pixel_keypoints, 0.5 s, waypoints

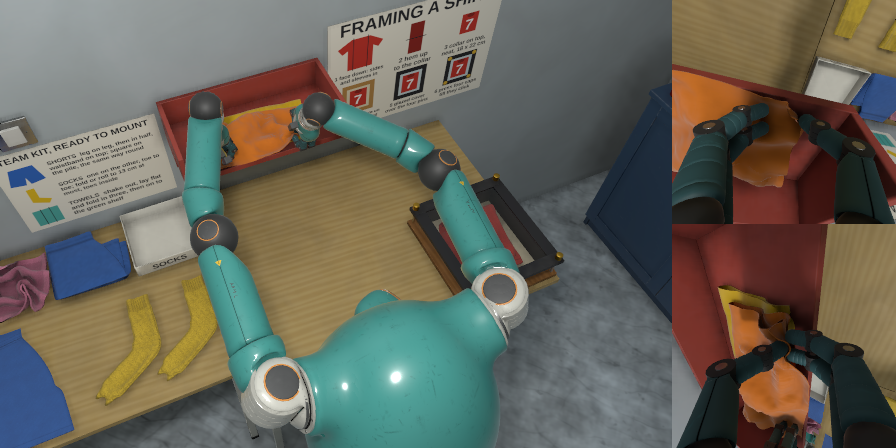R -98 -235 1565, -26 8 96, 35 94 2, 0, tips 0 -5 138, 12 9 142, -12 10 142. L -304 -157 1521, -11 39 91, -83 47 -30, 33, tips 0 25 145, 12 -24 146, -12 -24 146. Base. Camera 1491, 1 -59 -81

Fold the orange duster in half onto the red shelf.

R472349499461360499463371499t500501503i500497502m500496501 L374368500t500500500i500500500m500500500 B500500500
